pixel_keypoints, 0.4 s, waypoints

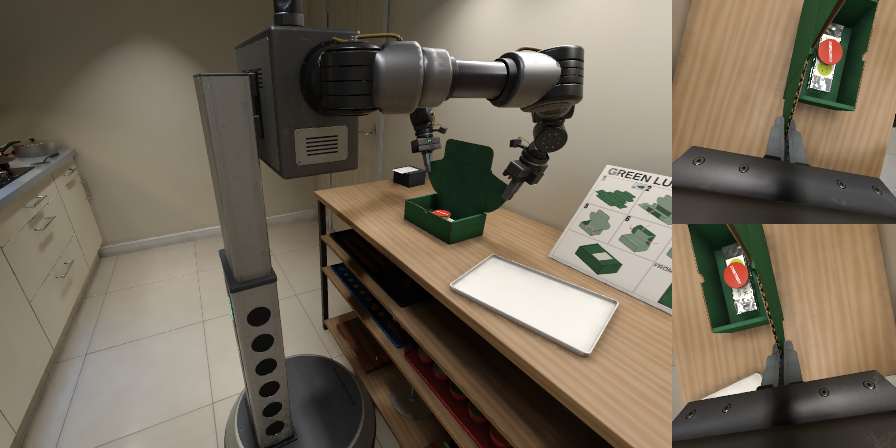R 526 -87 974, -15 70 69, 90 -19 39, 2. L 371 -217 1260, 17 98 8, -90 19 -40, 2. Base. Camera 499, -1 -91 -42

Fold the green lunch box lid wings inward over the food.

R685409492664457499668458493 L583373490589419495590418493 B500500500
